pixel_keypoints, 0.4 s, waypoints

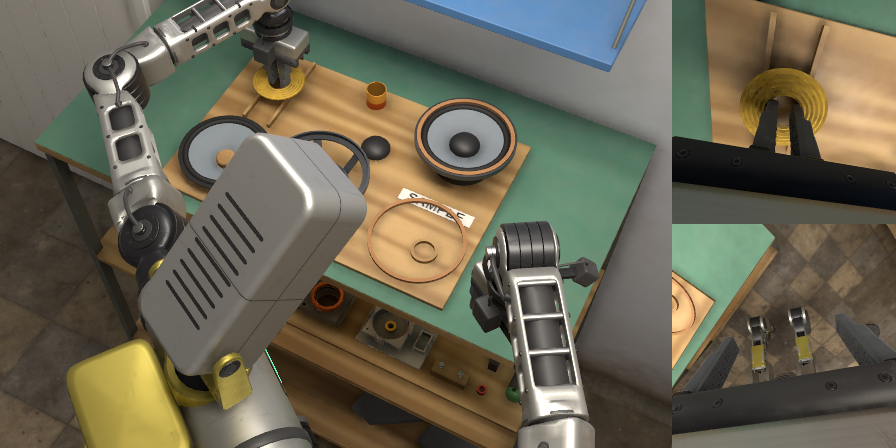R 211 146 1192, 3 56 83, 43 74 -52, 110. L -101 -260 1670, 3 56 83, 87 40 -30, 15. Base. Camera 1279, -3 -56 -83

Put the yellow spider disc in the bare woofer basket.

R677599500 L445219459460300461440288462 B500500500
